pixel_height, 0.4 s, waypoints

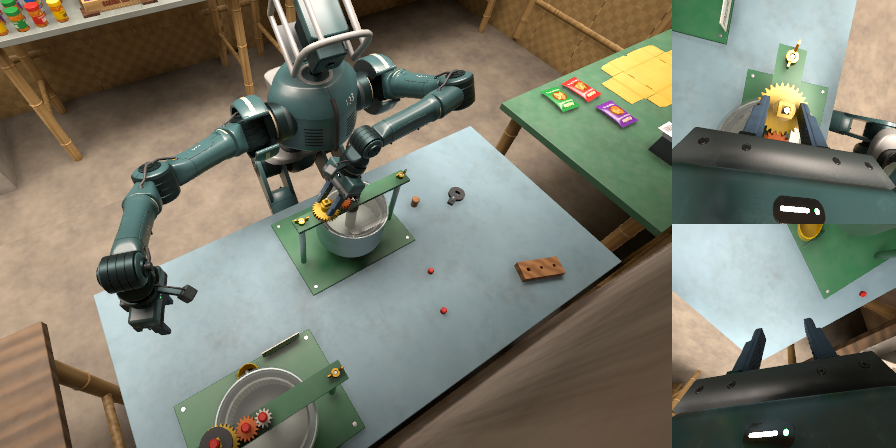R -324 779 269, -1 100 0, 17 0 -99, 55. L 11 805 587, -42 87 -26, -52 0 85, 39. Base. Camera 1061, 4 84 55, 100 -5 0

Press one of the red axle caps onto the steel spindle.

R165314282500500500501 L335195314500494500500
